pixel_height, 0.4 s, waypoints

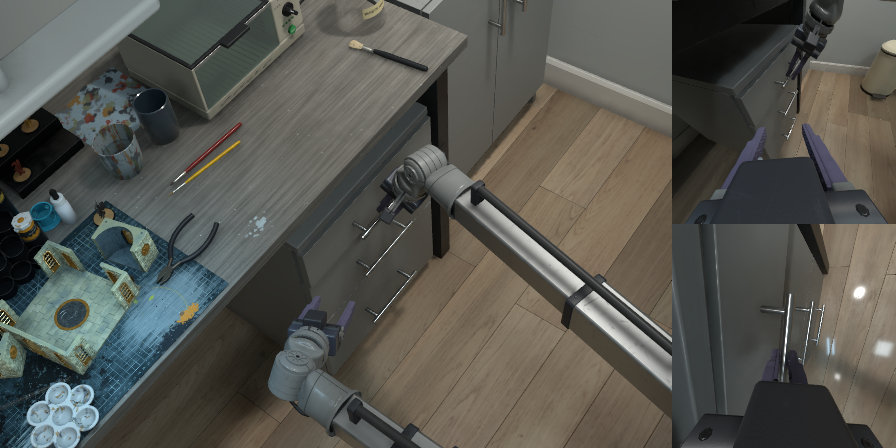R -58 1337 975, -34 90 28, 70 44 -56, 12. L -155 1257 718, 20 56 81, 97 0 -23, 52. Camera 1356, -10 81 58, 99 12 0

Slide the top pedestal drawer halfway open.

R452248018500500500488 L332305099
